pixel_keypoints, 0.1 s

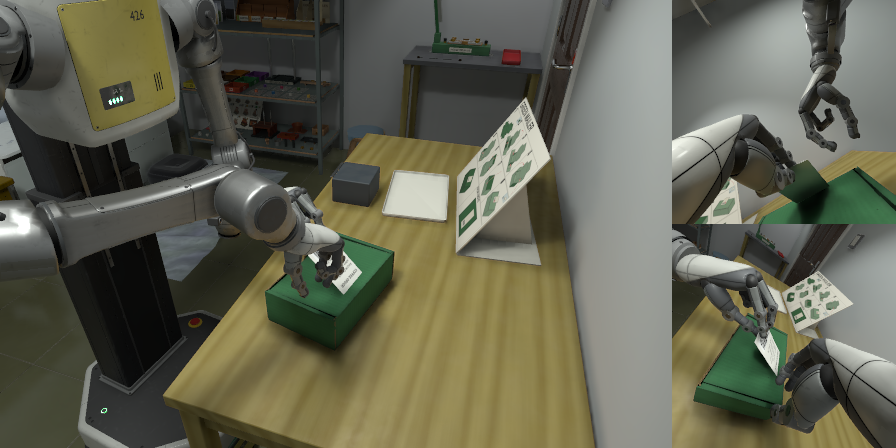R -39 101 773, 0 84 53, 72 -37 58, 27, tips 15 29 134, 26 72 135, 6 73 135, -11 44 71. L -42 30 873, 67 74 -5, -55 53 64, 0, tips 17 -44 134, 26 -55 136, 7 -57 134, -11 -46 60. Base. Camera 1403, 0 -84 -54

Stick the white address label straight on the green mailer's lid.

R483495531474592527496573529t500500500i500501500m500500500r500500500 L435466517473538517477531517t496492497i499504499m500503499r500500500 B500500500
